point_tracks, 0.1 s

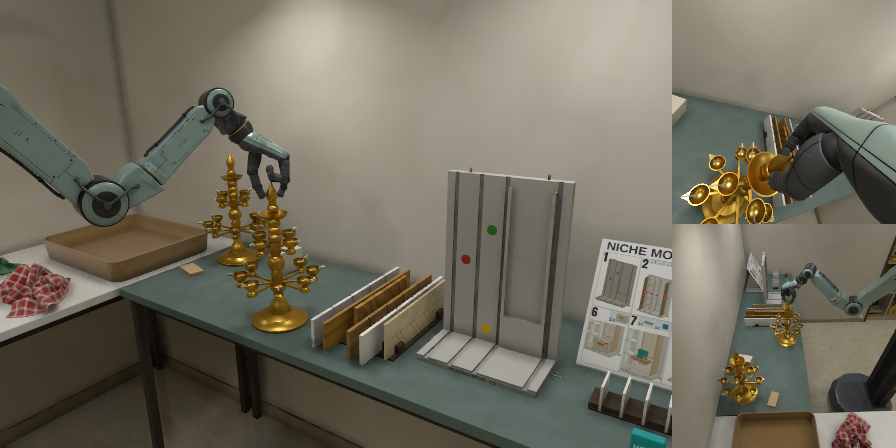R -168 -84 1382, 3 96 29, 94 -12 31, 17, tips 21 31 149, 20 81 151, 9 54 84, -13 50 74. Base. Camera 1484, -3 -96 -29
0: (267.5, 144.3, 1.347)
1: (263.4, 191.3, 1.376)
2: (277.3, 189.8, 1.388)
3: (0.021, 0.031, 0.149)
4: (0.020, 0.081, 0.151)
5: (0.009, 0.054, 0.084)
6: (-0.013, 0.050, 0.074)
base: (0.000, 0.000, 0.000)

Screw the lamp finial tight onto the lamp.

0: (267.4, 144.1, 1.348)
1: (263.3, 191.1, 1.377)
2: (277.3, 189.7, 1.388)
3: (0.008, 0.032, 0.149)
4: (0.031, 0.080, 0.151)
5: (0.008, 0.054, 0.085)
6: (-0.013, 0.050, 0.073)
